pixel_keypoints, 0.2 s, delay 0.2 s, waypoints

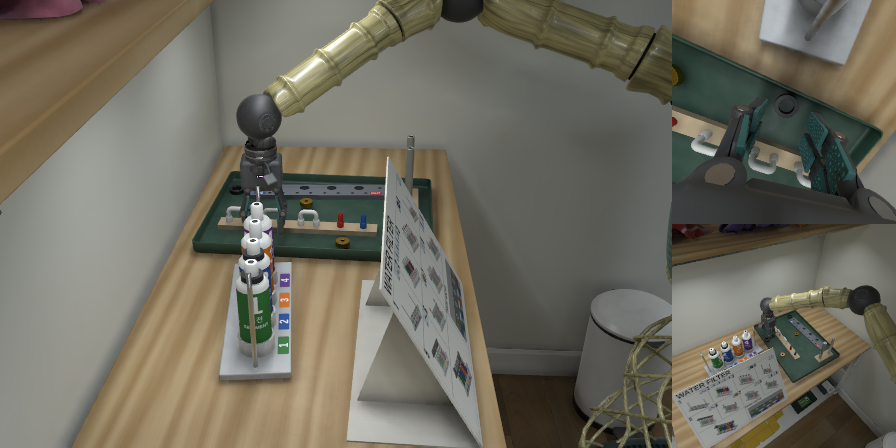R -149 -3 1465, 0 88 48, -100 1 -2, 54. Base. Camera 1557, 0 -88 -48

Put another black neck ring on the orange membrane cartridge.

R425429507446507507410507507 B500500500
